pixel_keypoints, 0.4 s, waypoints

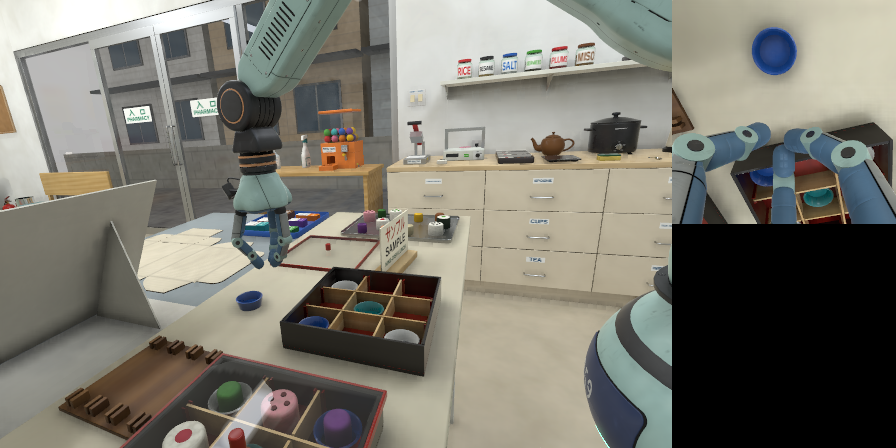R -113 59 600, 8 96 27, 92 -18 36, 9, tips 0 -21 147, 8 4 147, -7 4 146. Base. Camera 320, -7 -96 -27

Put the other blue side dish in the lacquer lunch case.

R391469555395566555409562551t500500499i500500500m500500500 B500500500
